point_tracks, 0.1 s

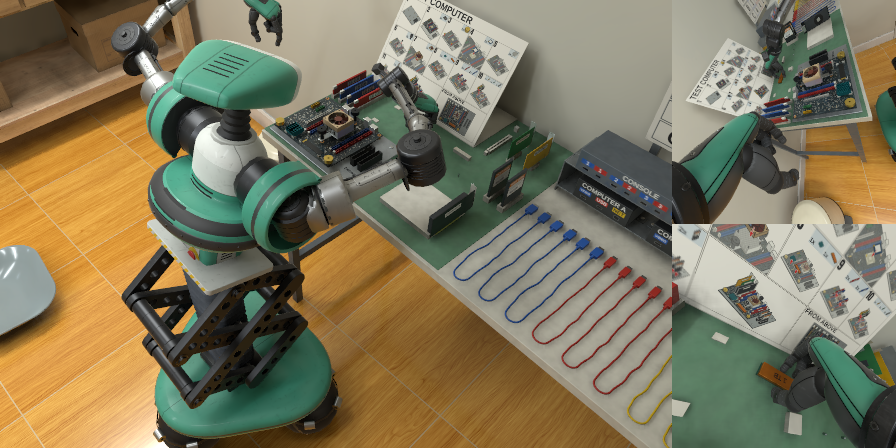R 231 -277 1733, 2 67 74, 87 -38 32, 15, tips 15 26 125, 15 67 126, 6 43 74, -10 40 66, -21 39 60. L -194 -524 1751, 1 68 74, -94 -25 23, 28, tips 15 -17 124, 15 -77 126, 7 -43 74, -10 -40 66, -21 -39 59. Base. Camera 1964, -1 -67 -74
0: (420.7, 89.5, 1.644)
1: (412.0, 126.8, 1.727)
2: (422.2, 122.8, 1.738)
3: (0.015, 0.026, 0.125)
4: (0.015, 0.067, 0.126)
5: (0.006, 0.043, 0.074)
6: (-0.010, 0.040, 0.066)
7: (-0.021, 0.039, 0.060)
10: (263.0, -1.0, 1.663)
11: (259.2, 37.3, 1.757)
12: (274.7, 40.3, 1.745)
13: (0.015, -0.017, 0.124)
14: (0.015, -0.077, 0.126)
15: (0.007, -0.043, 0.074)
16: (-0.010, -0.040, 0.066)
17: (-0.021, -0.039, 0.059)
base: (0.000, 0.000, 0.000)

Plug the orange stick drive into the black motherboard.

0: (420.8, 89.6, 1.644)
1: (413.2, 126.6, 1.729)
2: (421.3, 123.3, 1.738)
3: (0.015, 0.031, 0.125)
4: (0.015, 0.061, 0.126)
7: (-0.021, 0.038, 0.059)
10: (263.1, -1.0, 1.663)
11: (259.2, 37.3, 1.757)
12: (274.7, 40.3, 1.746)
13: (0.015, -0.016, 0.124)
17: (-0.022, -0.039, 0.059)
